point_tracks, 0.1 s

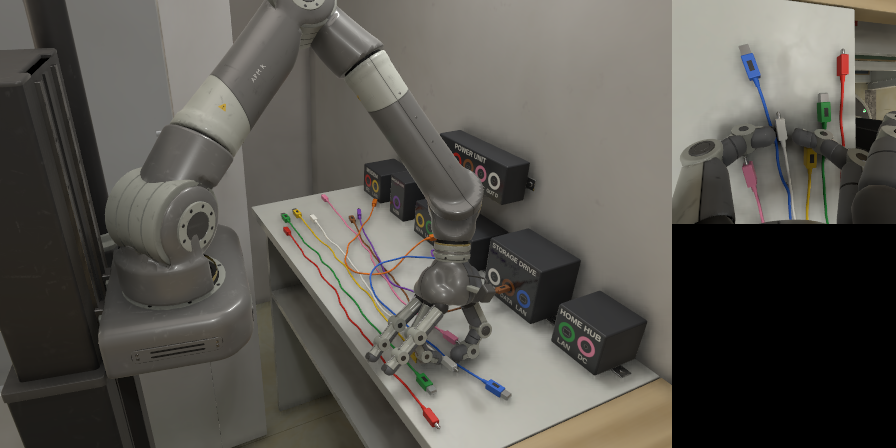R 188 233 917, -3 99 10, -93 1 -37, 20, tips 0 -23 158, 30 125 157, 0 20 160, -30 124 157. Camera 648, 0 -88 -47
0: (448.8, 290.5, 0.905)
1: (454.9, 358.3, 0.925)
2: (435.2, 360.6, 0.910)
3: (0.000, -0.023, 0.158)
4: (0.030, 0.125, 0.157)
5: (0.000, 0.020, 0.160)
6: (-0.030, 0.124, 0.157)

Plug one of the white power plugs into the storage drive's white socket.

0: (445.1, 290.7, 0.902)
1: (455.5, 357.2, 0.924)
2: (436.3, 361.5, 0.908)
3: (0.000, -0.022, 0.158)
5: (0.000, 0.021, 0.160)
